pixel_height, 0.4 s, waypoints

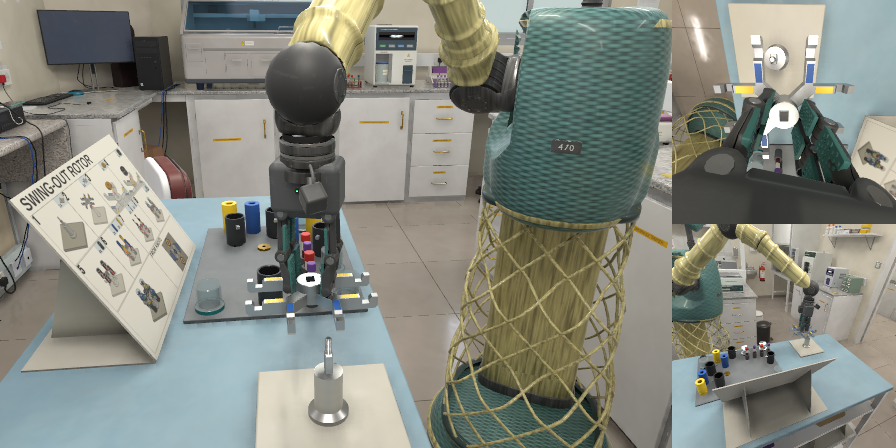R -31 290 565, 1 100 2, -99 0 16, 34. Camera 475, 0 37 93, 100 -1 0

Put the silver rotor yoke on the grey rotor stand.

R329303174499500500466
